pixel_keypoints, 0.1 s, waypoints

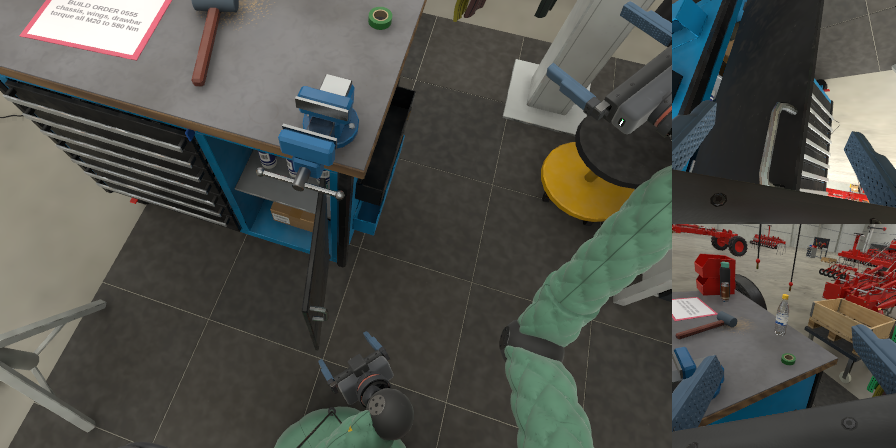R 346 -243 573, -54 -74 40, 77 -63 -13, 110. L 23 292 974, -37 -29 88, -86 47 -20, 110. Camera 1771, 0 -40 -92

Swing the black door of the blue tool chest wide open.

R830313501714279501795181501 L532736500485711500533665500
